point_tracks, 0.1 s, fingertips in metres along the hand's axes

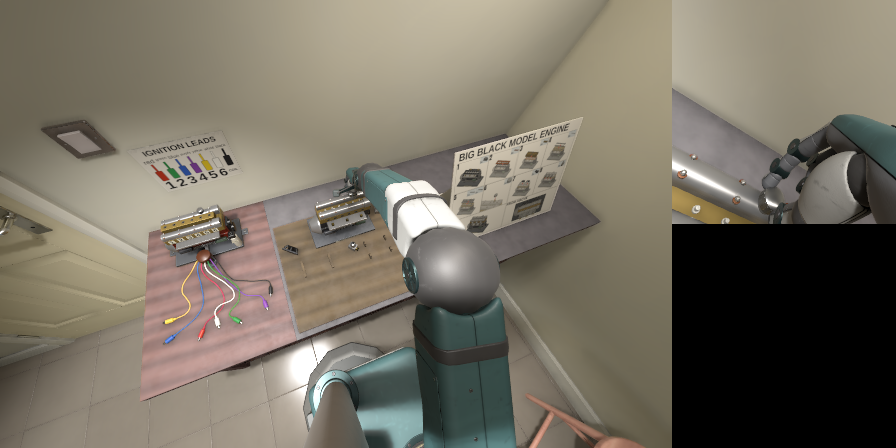R 54 -112 813, -3 49 87, -11 -87 48, 0, tips 5 37 124, 26 58 125, 6 45 80. Base. Head 71 60. Camera 1709, 0 -50 -87
0: (353.6, 167.6, 0.709)
1: (350.7, 193.5, 0.809)
2: (349.9, 188.9, 0.818)
3 thumb: (0.005, 0.037, 0.124)
4 index: (0.026, 0.058, 0.125)
5 middle: (0.006, 0.045, 0.080)
base: (0.000, 0.000, 0.000)
head: (1.231, 1.046)

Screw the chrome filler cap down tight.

0: (353.6, 167.5, 0.709)
1: (350.7, 193.5, 0.808)
2: (349.9, 188.9, 0.818)
3 thumb: (0.016, 0.046, 0.121)
4 index: (0.020, 0.049, 0.121)
head: (1.228, 1.046)
